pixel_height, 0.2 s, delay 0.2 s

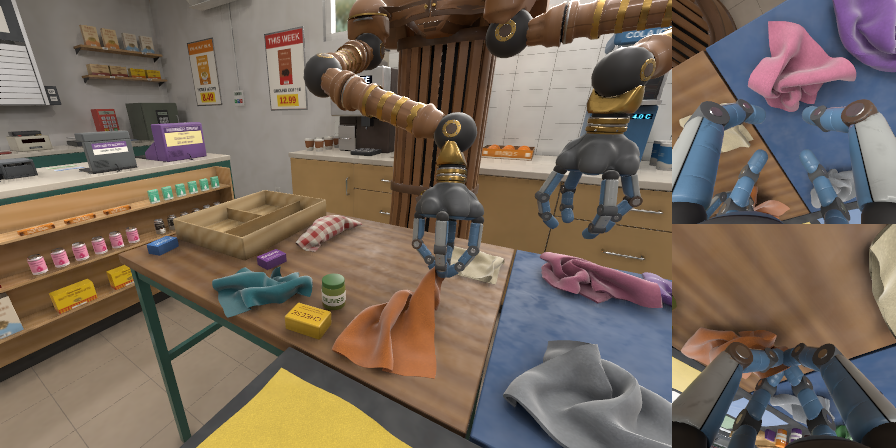R 217 319 558, -9 94 -31, 87 -7 -48, 3, tips 0 -12 176, 10 -1 175, -1 11 175, -12 2 176. L 505 232 595, 0 100 0, 97 0 -24, 72, tips 0 45 179, 45 0 179, 0 -46 179, -45 0 179. Base. Camera 391, -1 36 93, 100 2 0

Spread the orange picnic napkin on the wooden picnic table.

R438259078510472504497t500509495i486501491m500485491r516498490 L578221159500500500499t500501500i500500500m500499500r500500500 B500500500
